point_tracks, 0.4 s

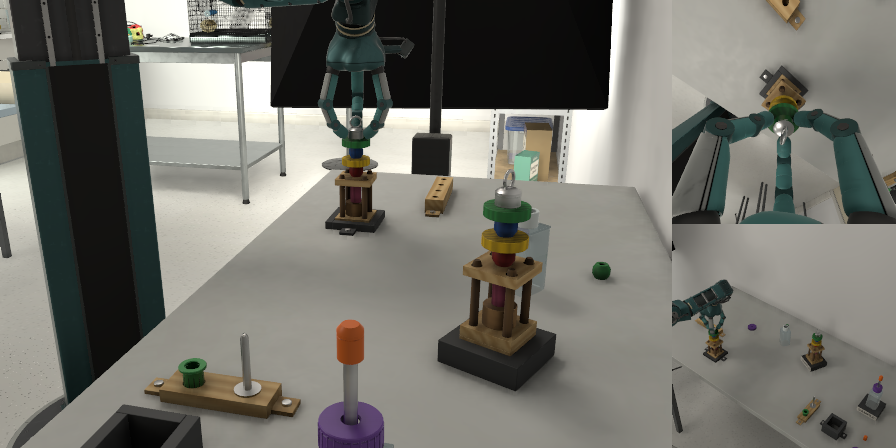R 33 -155 1085, 1 95 32, -8 32 -94, 29, tips 0 -23 152, 20 11 152, -20 12 152. Base. Camera 372, -1 -94 -33
0: (354.9, 50.0, 1.046)
1: (356.0, 123.9, 1.108)
2: (354.4, 129.7, 1.062)
3: (0.000, -0.023, 0.152)
4: (0.020, 0.011, 0.152)
5: (-0.020, 0.012, 0.152)
base: (0.000, 0.000, 0.000)

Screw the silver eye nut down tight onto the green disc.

0: (354.7, 49.3, 1.046)
1: (345.1, 123.8, 1.105)
2: (365.3, 128.3, 1.068)
5: (-0.020, 0.011, 0.152)
